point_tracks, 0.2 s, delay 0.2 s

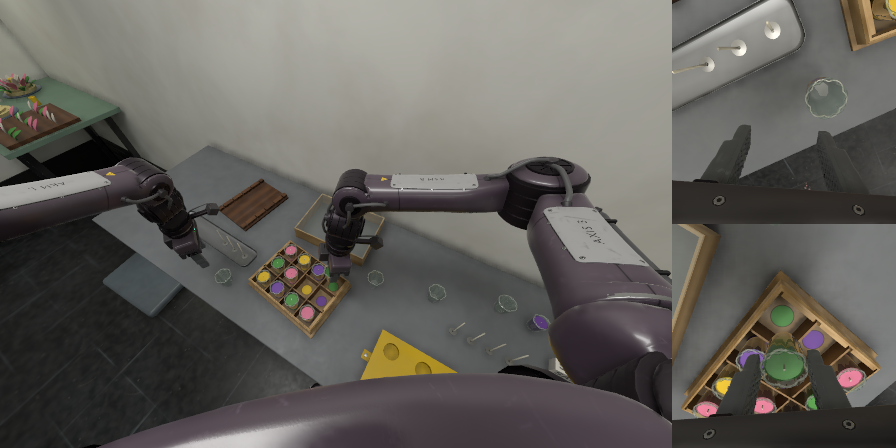R -10 127 664, -15 63 77, 13 78 -61, 40. L -382 87 692, 0 62 79, 45 70 -55, 58. Base. Head -9 52. Camera 1568, 0 -62 -79
0: (338.0, 245.1, 0.572)
1: (330.0, 259.9, 0.682)
2: (332.6, 279.6, 0.645)
10: (180.0, 228.2, 0.598)
11: (203.4, 264.3, 0.670)
12: (199.4, 243.4, 0.713)
base: (0.000, 0.000, 0.000)
head: (-0.153, 0.901)

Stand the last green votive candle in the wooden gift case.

0: (338.4, 253.9, 0.604)
1: (331.1, 267.3, 0.713)
2: (333.6, 284.7, 0.680)
10: (180.0, 228.2, 0.598)
11: (203.4, 264.3, 0.670)
12: (199.3, 243.4, 0.713)
head: (-0.151, 0.900)
